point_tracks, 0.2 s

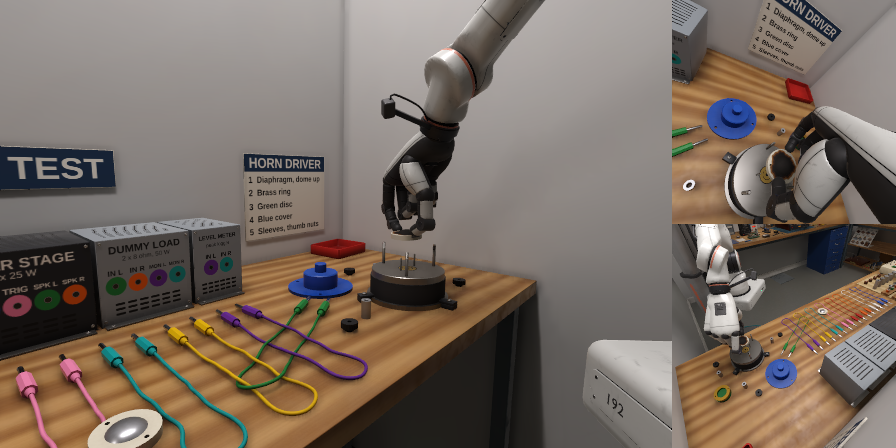R 134 22 706, 3 100 4, -30 -3 95, 31, tips 23 30 158, 23 101 158, 9 64 89, -14 60 80, -31 59 73. Base. Camera 1038, 0 -99 -14
0: (404.4, 171.1, 0.701)
1: (412.4, 235.4, 0.681)
2: (399.4, 233.8, 0.730)
3: (0.023, 0.030, 0.158)
4: (0.023, 0.101, 0.158)
5: (0.009, 0.064, 0.089)
6: (-0.014, 0.060, 0.080)
7: (-0.031, 0.059, 0.073)
base: (0.000, 0.000, 0.000)

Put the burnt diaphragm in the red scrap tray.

0: (396.8, 166.0, 0.727)
1: (401.7, 227.7, 0.715)
2: (393.6, 226.9, 0.749)
3: (0.023, 0.035, 0.156)
4: (0.024, 0.097, 0.156)
6: (-0.014, 0.060, 0.079)
